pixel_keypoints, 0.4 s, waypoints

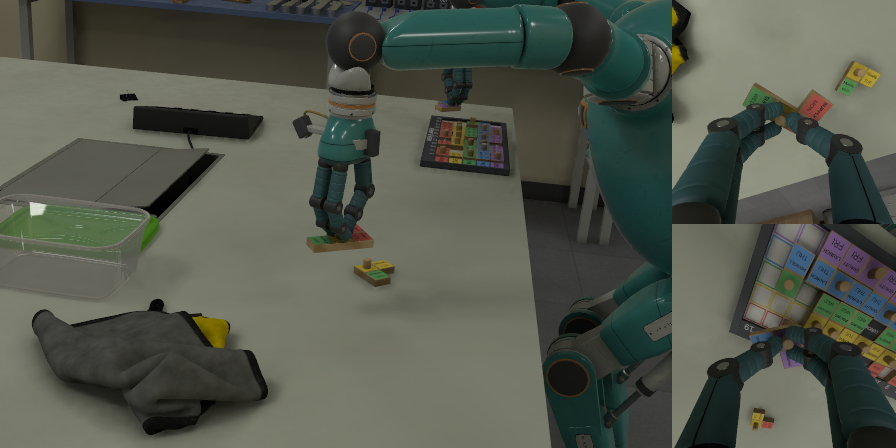R 272 -295 2096, -6 93 36, 34 36 -87, 2, tips 0 -10 146, 12 10 147, -12 10 147. L 9 1 1161, -6 93 36, 61 -25 75, 2, tips 0 10 145, 12 -9 147, -12 -10 147. Base. Camera 539, 7 -93 -36

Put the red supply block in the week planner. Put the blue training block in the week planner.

R658233512649308509655310515t500502499i500498499m500499499 L512364499510497498502501501t500498499i500502499m500500499 B500500500
